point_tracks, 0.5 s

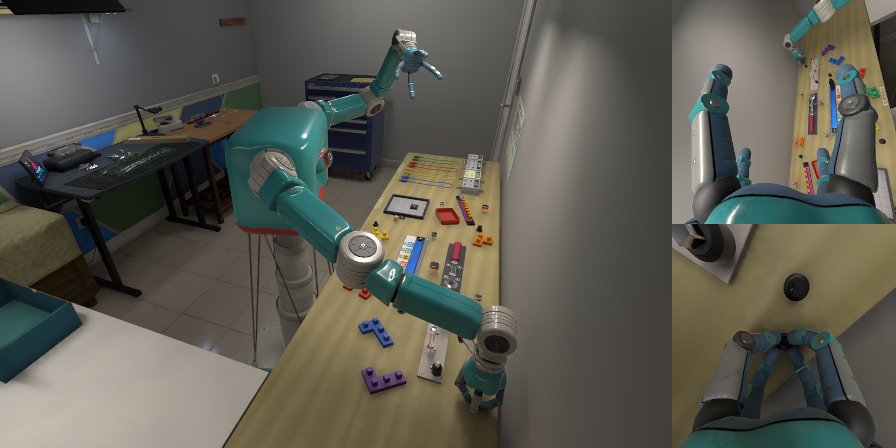R 301 380 773, 1 86 51, 86 25 -44, 16, tips 0 -14 123, 15 0 123, 0 15 123, -15 0 123. L 268 -478 1165, 12 82 -55, -99 5 -15, 126, tips 0 73 123, 73 0 123, 0 -73 123, -73 0 123. Base. Camera 745, -2 -85 -52
0: (486.1, 362.7, 0.711)
1: (466.4, 395.7, 0.781)
2: (483.5, 403.5, 0.765)
3: (0.000, -0.014, 0.123)
4: (0.015, 0.000, 0.123)
5: (0.000, 0.015, 0.123)
6: (-0.015, 0.000, 0.123)
10: (408.7, 54.8, 1.231)
11: (395.8, 75.4, 1.154)
12: (438.8, 75.9, 1.175)
13: (0.000, 0.073, 0.123)
14: (0.073, 0.000, 0.123)
15: (0.000, -0.073, 0.123)
16: (-0.073, 0.000, 0.123)
base: (0.000, 0.000, 0.000)

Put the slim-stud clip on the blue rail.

0: (486.1, 362.5, 0.711)
1: (470.1, 397.1, 0.777)
2: (479.7, 401.5, 0.768)
3: (0.000, -0.006, 0.120)
4: (0.004, 0.000, 0.119)
5: (0.000, 0.004, 0.119)
6: (-0.004, 0.000, 0.119)
10: (408.7, 54.8, 1.231)
11: (395.8, 75.4, 1.154)
12: (438.7, 75.9, 1.175)
